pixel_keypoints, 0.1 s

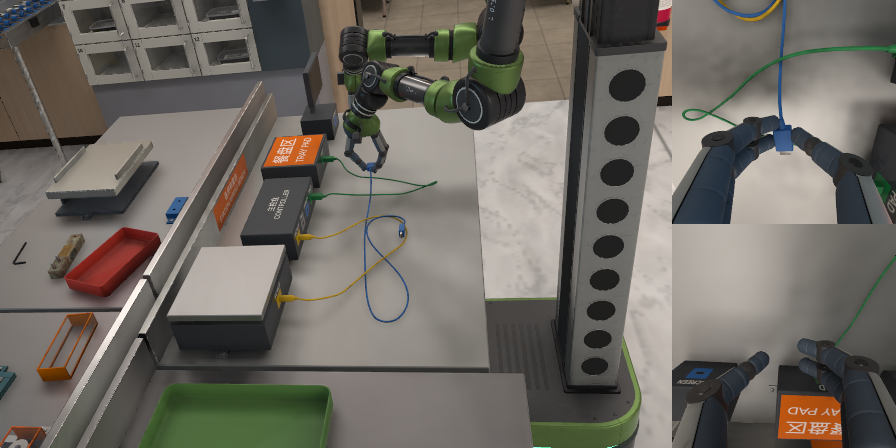R 57 -287 1755, 6 83 56, 2 56 -83, 30, tips 0 -25 145, 12 23 147, -12 23 147. L 84 -147 1612, 20 82 54, -94 2 33, 12, tips 0 15 144, 12 -13 146, -12 -15 147. Base. Camera 866, -14 -82 -56

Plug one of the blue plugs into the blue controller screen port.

R518278500519334502520348498t500500500i500500500m500500500 L523348497528413496536413499t500488495i500510496m500510496 B500500500
